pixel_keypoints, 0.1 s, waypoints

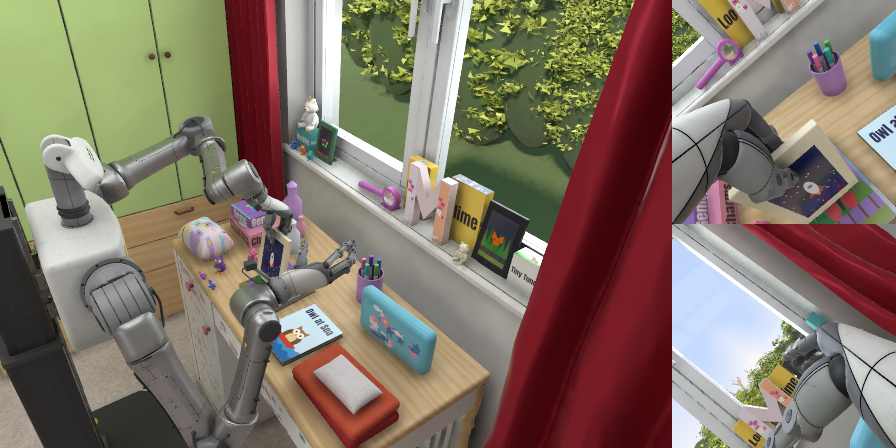R -22 49 1152, 33 -61 72, 92 5 -38, 104, tips 9 -10 133, 25 112 135, 7 113 135, -11 113 131. L -174 46 1410, -13 87 47, -84 16 -52, 6, tips 17 -40 134, 21 -62 135, 6 -61 135, -12 -59 131. Camera 838, 3 -84 -54

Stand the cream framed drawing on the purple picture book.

R471581499467527499514532499 L443471504437526505443525502t501462481i500525488m500510496r500503499
